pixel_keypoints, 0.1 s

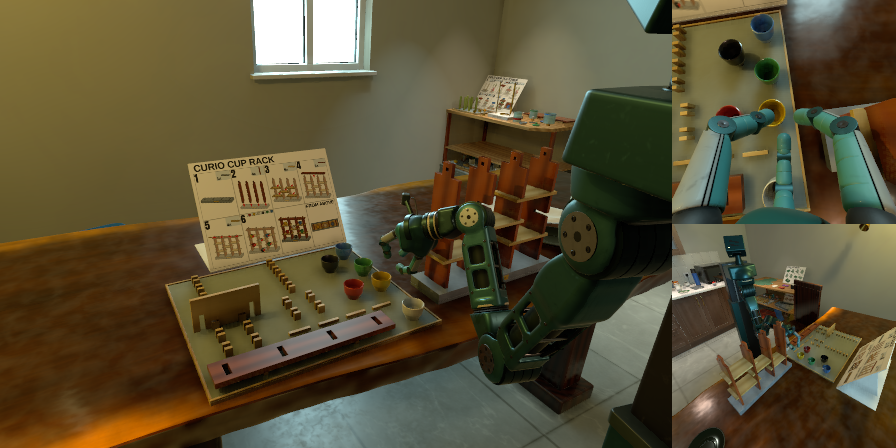R 148 80 1085, -27 50 82, 93 36 9, 28, tips 0 -22 153, 19 11 152, -19 11 152. Base. Camera 605, 2 -92 -39

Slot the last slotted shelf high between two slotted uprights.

R566494527539532520559544515i500500500m500500500 B500500500
